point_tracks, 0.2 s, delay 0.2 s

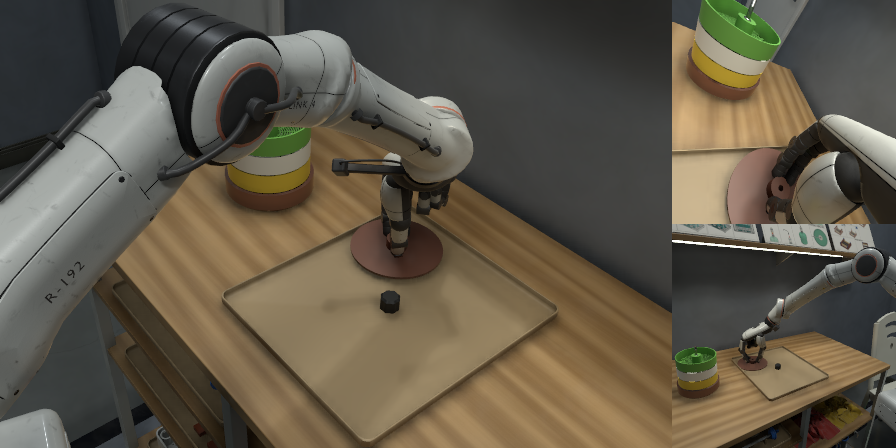R 97 18 1160, -2 79 61, 3 -61 79, 25, tips 22 42 176, 33 88 178, 9 89 178, -14 58 83, -30 58 75. Camera 1499, 3 -79 -61
0: (401.6, 170.9, 1.086)
1: (396.7, 243.4, 1.142)
2: (395.7, 225.5, 1.178)
3: (0.022, 0.042, 0.176)
4: (0.033, 0.088, 0.178)
5: (0.009, 0.089, 0.178)
6: (-0.014, 0.058, 0.083)
7: (-0.030, 0.058, 0.075)

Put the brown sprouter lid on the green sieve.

0: (391.6, 113.9, 1.047)
1: (386.5, 188.9, 1.108)
2: (386.9, 177.7, 1.132)
3: (0.023, 0.058, 0.172)
4: (0.032, 0.081, 0.176)
5: (0.009, 0.081, 0.175)
6: (-0.015, 0.060, 0.080)
7: (-0.030, 0.059, 0.073)
